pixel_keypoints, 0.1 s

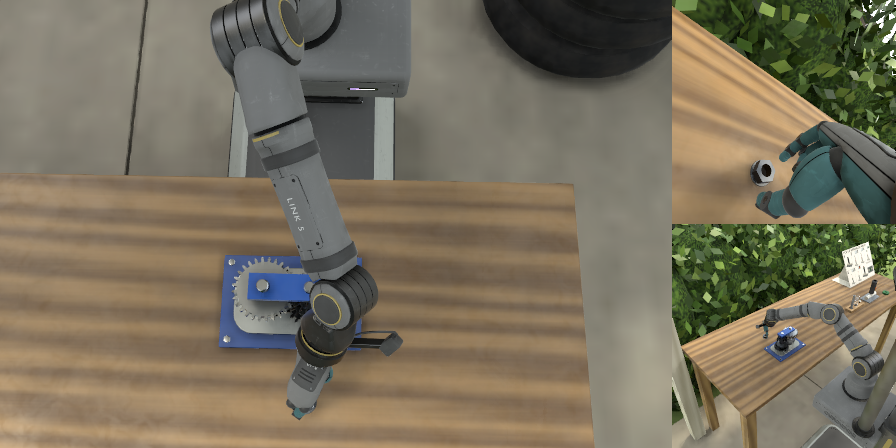R -36 231 960, 0 28 96, -52 82 -24, 27, tips 13 12 104, 13 66 105, 5 37 63. Base. Camera 1035, 0 -28 -96

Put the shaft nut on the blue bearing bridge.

R468742504482727504461773503t500500500i500500500m500500500 B500500500
